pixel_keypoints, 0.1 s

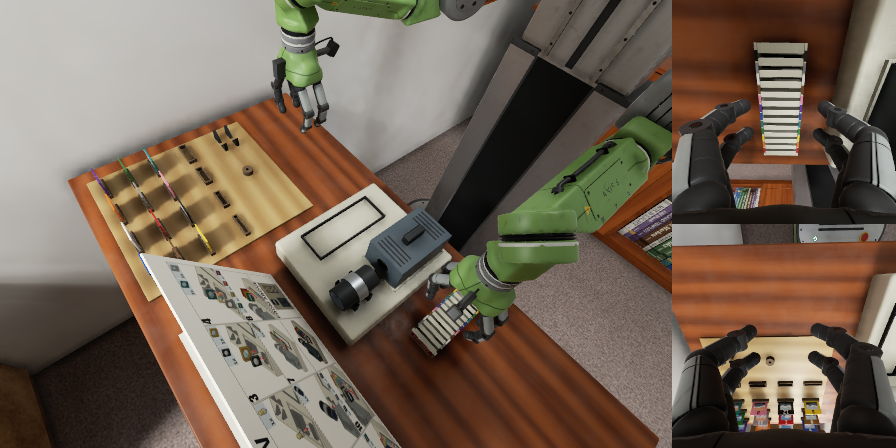R -78 -237 713, -7 55 83, 63 67 -39, 60, tips 19 -38 147, 18 38 147, -18 38 146, -18 -38 146. L 219 153 602, -7 54 84, -62 -68 39, 74, tips 18 45 147, 18 -45 147, -18 -45 147, -18 45 147. Base. Camera 623, 8 -54 -83

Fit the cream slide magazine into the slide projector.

R462256500454322498473350502t500500500i500500500r500500500 L648585503600597501637653505t500500500i500500500m500500500r500501500 B500500500
